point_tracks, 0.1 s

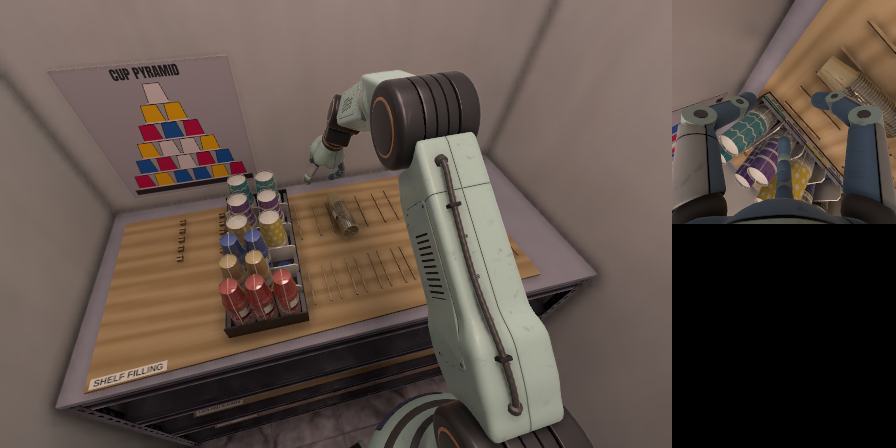R -54 -155 895, -31 36 88, 36 90 -24, 70, tips 0 -43 147, 37 22 147, -37 22 147. Base. Camera 737, 0 -66 -75
0: (328.4, 147.8, 0.789)
1: (311.6, 158.1, 0.906)
2: (322.0, 184.3, 0.884)
3: (0.000, -0.043, 0.147)
4: (0.037, 0.022, 0.147)
5: (-0.037, 0.022, 0.147)
base: (0.000, 0.000, 0.000)

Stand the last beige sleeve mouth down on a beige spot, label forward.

0: (346.0, 153.8, 0.809)
1: (328.5, 163.1, 0.927)
2: (336.8, 189.1, 0.902)
4: (0.037, 0.021, 0.147)
